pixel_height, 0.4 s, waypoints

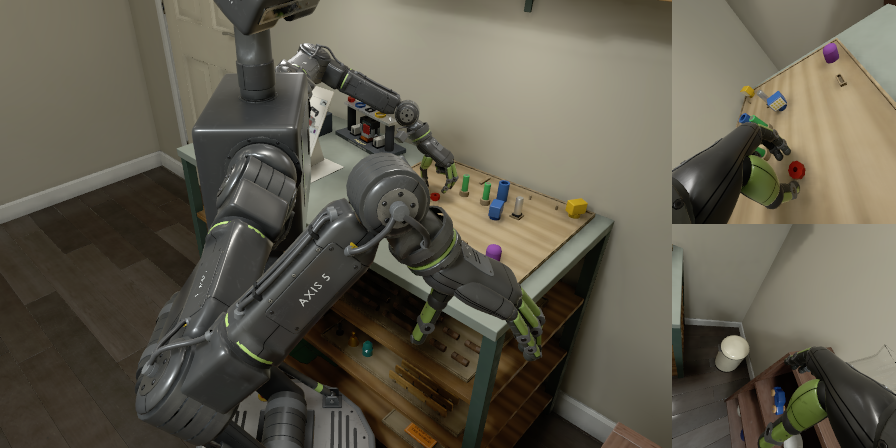R 148 442 439, 0 100 0, 100 0 -1, 96, tips 15 -12 123, 21 106 124, 4 106 125, -13 107 122, -28 104 102. L 275 747 1329, -1 100 0, -91 -1 42, 38, tips 15 -20 125, 24 -73 125, 6 -73 125, -10 -40 66, -22 -39 60. Base. Camera 801, -1 55 84, 100 1 0

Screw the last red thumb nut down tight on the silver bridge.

R470334358t500500500 L435190038499500499500t500500500i500500500m500500500r500500500l500500500 B500500500
